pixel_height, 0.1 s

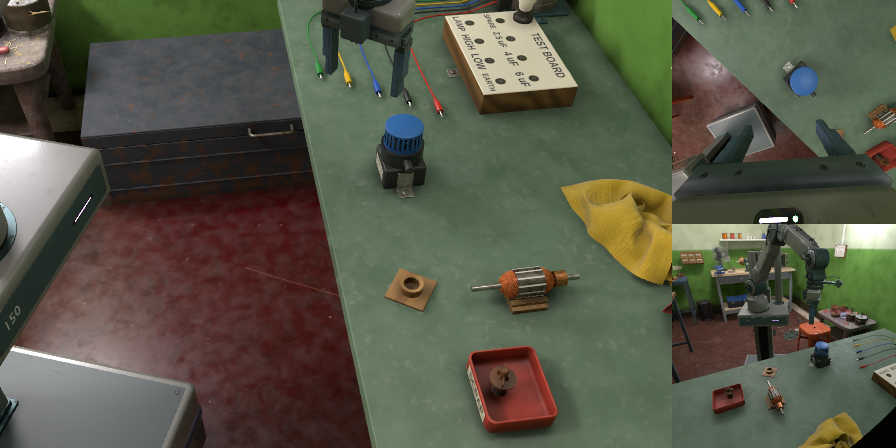R 49 604 851, -1 100 0, 87 1 -49, 90. Camera 809, 1 73 69, 100 -2 0

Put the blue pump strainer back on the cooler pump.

done
